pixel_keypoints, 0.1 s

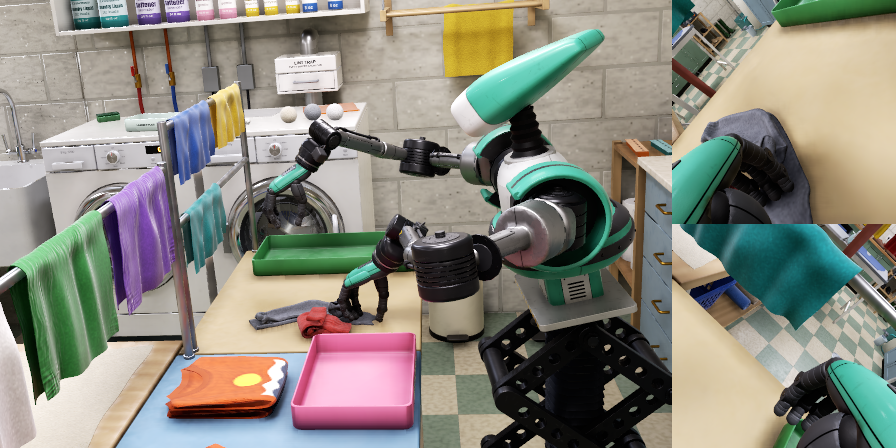R -113 -6 1833, 8 96 28, -100 9 -4, 33, tips 15 23 124, 21 71 125, 4 71 125, -13 71 121, -27 73 109. L 68 188 1641, 7 95 29, 85 10 -51, 34, tips 15 -22 125, 21 -71 125, 4 -72 125, -13 -72 121, -28 -74 109. Base. Camera 675, -8 -95 -29

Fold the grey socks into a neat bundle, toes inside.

R446421500464493500439496500t500500500i500500500m500500500l499500500 L528554500541637501522632499t500500499m500500500r500500500l500501500 B500500500
